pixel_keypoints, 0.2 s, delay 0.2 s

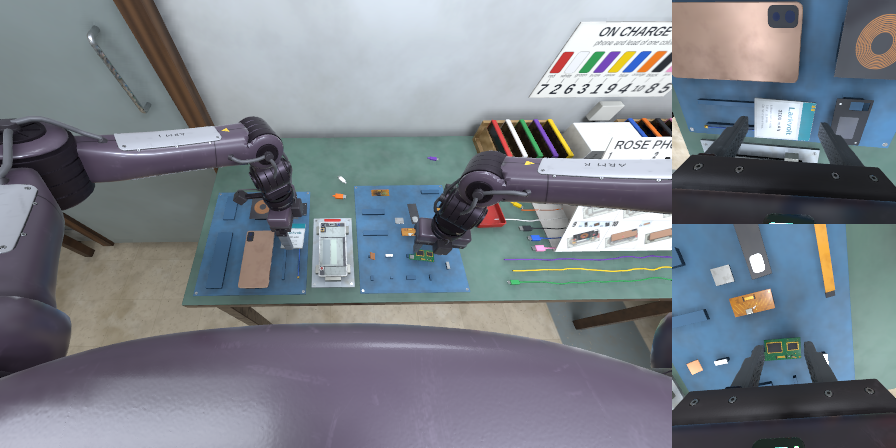R 238 64 681, 0 45 89, 99 11 -6, 50. L -120 16 709, 7 57 82, 5 -82 57, 89. Base. Head 0 60. Camera 661, 0 -49 -87

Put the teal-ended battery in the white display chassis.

R608505500 L446468510459486508453537509 B500500500
